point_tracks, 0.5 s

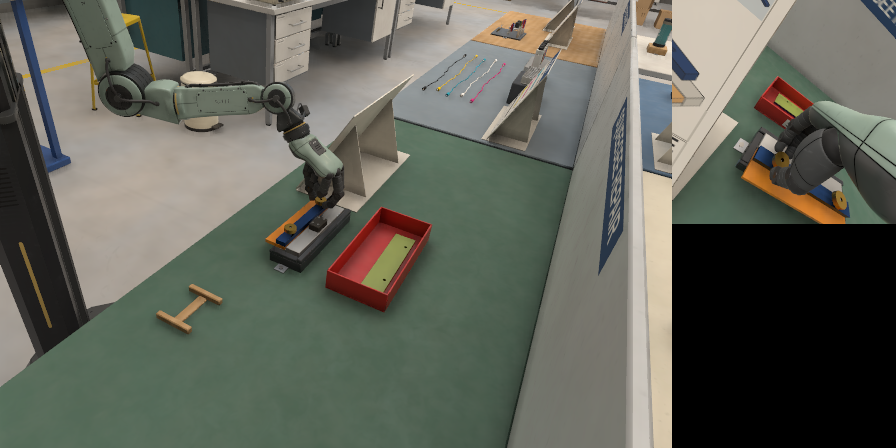R -37 -66 1193, -10 81 57, 87 35 -35, 24, tips 20 34 149, 31 76 150, 8 76 150, -14 52 67. Base. Camera 712, 10 -81 -57
0: (324.5, 153.4, 1.124)
1: (312.9, 193.7, 1.201)
2: (327.8, 199.5, 1.185)
3: (0.020, 0.034, 0.149)
4: (0.031, 0.076, 0.150)
5: (0.008, 0.076, 0.150)
6: (-0.014, 0.052, 0.067)
base: (0.000, 0.000, 0.000)

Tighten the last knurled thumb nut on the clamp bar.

0: (324.5, 153.5, 1.123)
1: (310.3, 196.1, 1.190)
2: (330.4, 197.3, 1.194)
3: (0.020, 0.031, 0.149)
4: (0.031, 0.080, 0.150)
5: (0.008, 0.080, 0.150)
6: (-0.013, 0.049, 0.075)
